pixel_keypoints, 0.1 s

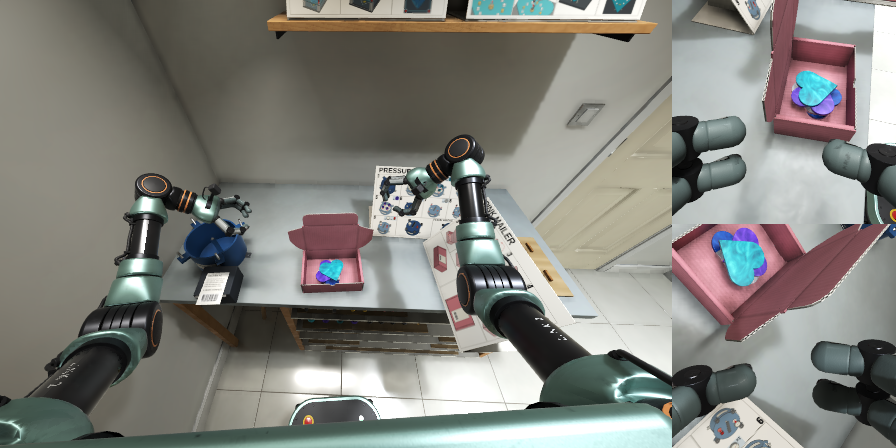R 162 -60 685, -63 47 62, -65 -75 -9, 28, tips 0 -23 130, 12 22 131, -12 23 131. L -263 -11 677, 78 29 55, 18 75 -64, 40, tips 0 29 131, 12 -28 132, -12 -28 131. Base. Head -3 48. Camera 1580, 0 -67 -75

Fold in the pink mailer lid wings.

R579440533548480511541464522t500500500i500500500m500500500 L382473524421504535422487524t500495499i500505499m500505499 B500500500
